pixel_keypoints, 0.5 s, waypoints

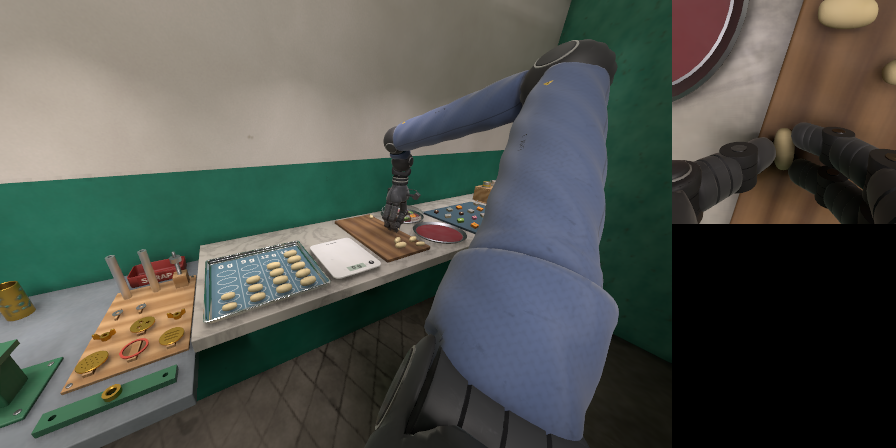R 250 7 943, 0 92 38, -73 26 -63, 10, tips 0 -18 177, 15 15 178, -15 15 178. Base. Head -56 22. Camera 406, 0 -92 -38

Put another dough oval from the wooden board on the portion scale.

R555450451553493450551494456t500505498i500497499m500497499
